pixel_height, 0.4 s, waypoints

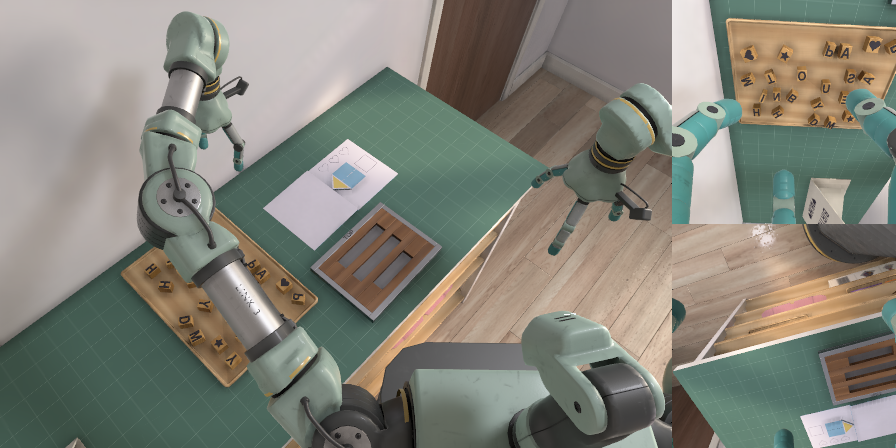R 421 739 499, 0 100 0, -100 0 1, 142, tips 0 -82 147, 71 41 147, -71 41 147. L -236 731 622, -12 99 -12, 98 10 -19, 81, tips 0 58 152, 37 -22 152, -37 -22 152. Base. Camera 1046, 1 84 54, 100 -1 0

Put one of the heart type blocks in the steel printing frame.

R568213307500500500500 L207155315501500500459t500487497i477514495m523513495 B500500499
